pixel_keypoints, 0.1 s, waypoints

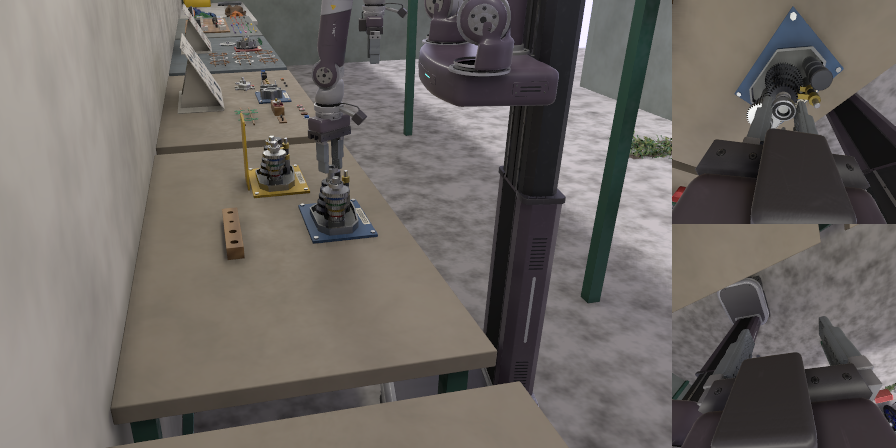R 116 -522 1897, 1 91 42, -2 -42 91, 94. L -14 -142 1477, 2 91 42, 74 -30 60, 34. Base. Camera 648, -1 -90 -43

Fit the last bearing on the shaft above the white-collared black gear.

R537189500537254500535245500 L492339500503406503483416497 B500500500
